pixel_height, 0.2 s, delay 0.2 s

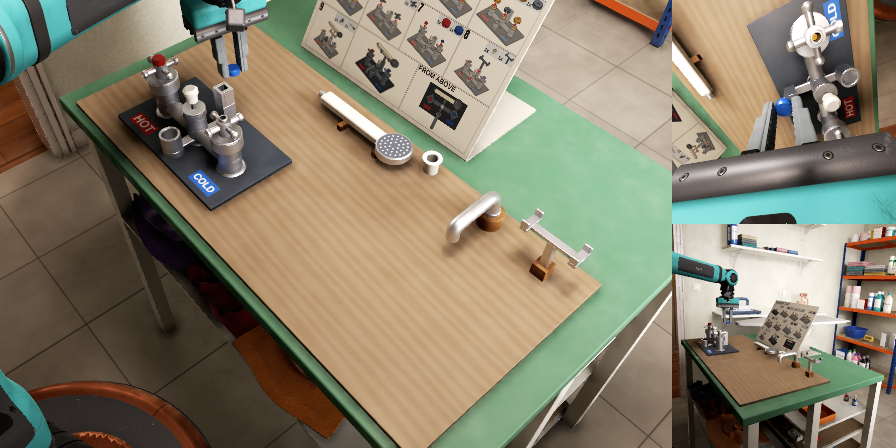R -152 629 817, 0 100 0, -85 0 -53, 20. Camera 790, 1 78 63, 100 -1 0

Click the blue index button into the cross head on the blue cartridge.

R220101154500500500490
